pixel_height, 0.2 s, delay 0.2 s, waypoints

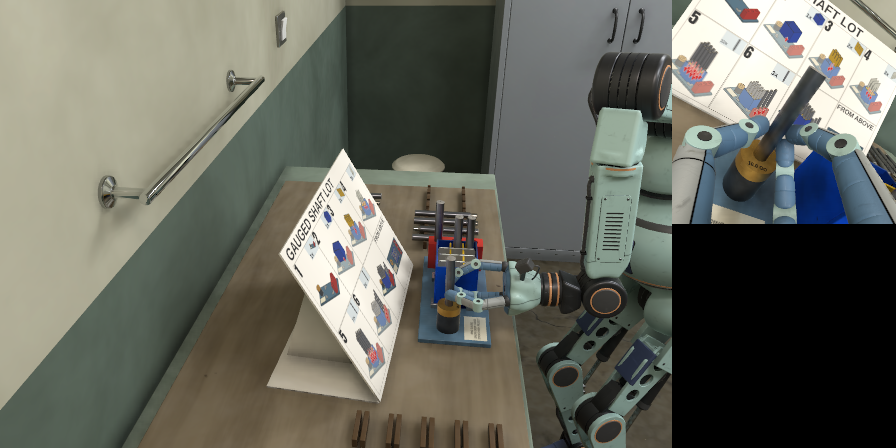R 193 644 948, -99 4 16, 15 -2 99, 13, tips 0 -24 147, 7 7 146, -8 6 145. Base. Camera 750, -1 47 88, 100 3 0

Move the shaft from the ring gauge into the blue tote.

R454278124493494489529t500494500i516508500m483508502 B501500500
